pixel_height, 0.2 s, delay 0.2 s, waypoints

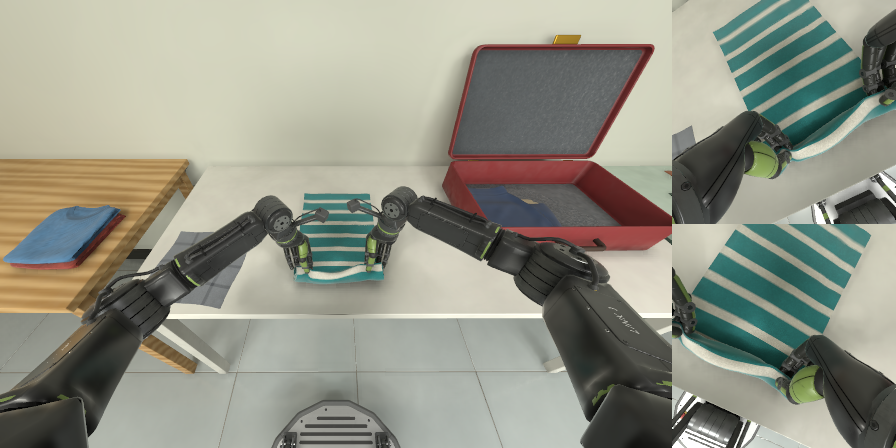R 91 572 381, -20 78 -59, 0 60 80, 2, tips 14 41 123, 17 59 125, 3 56 125, -13 52 121, -28 54 109. L -81 570 373, 19 86 -47, -1 -47 -88, 0, tips 15 -45 122, 22 -58 126, 4 -57 125, -12 -51 122, -28 -53 109. Base. Head 0 46. Camera 625, 0 72 69, 100 0 0

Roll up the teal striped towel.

R367263052487500500498t505530485i503479491m501490495r500500500l500500500 L307264052477500501500t504474485i498520492m501511495r500500499l500499500 B500500500 E500500
